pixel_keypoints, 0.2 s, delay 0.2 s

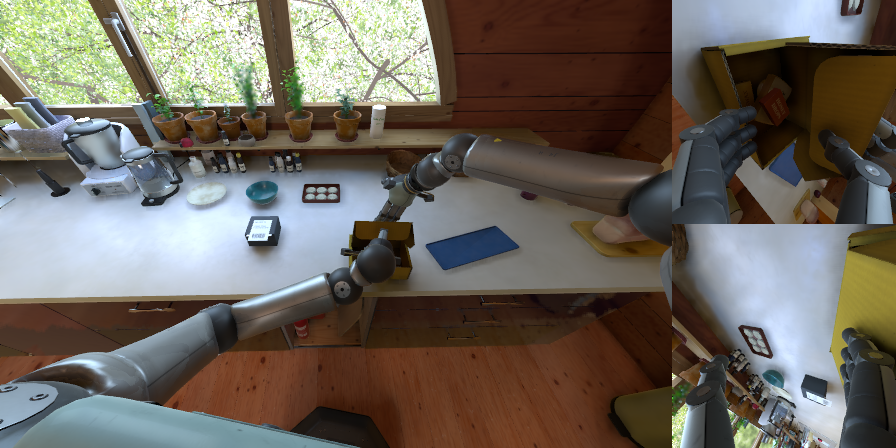R 154 -70 744, -31 23 92, -12 95 -28, 126, tips 0 -76 145, 23 73 147, 0 74 146, -23 75 146. L 133 84 686, 23 2 97, 19 -98 -2, 71, tips 0 50 145, 23 -39 147, 0 -39 147, -23 -39 146. Base. Head 9 45. Camera 666, 0 -71 -71

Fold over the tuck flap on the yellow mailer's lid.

R568447499548437500545499499t500500499i500508496m500501499r500499500 L544549497546514501540571498t500515499i500493500m500493500r500493500 B500500500
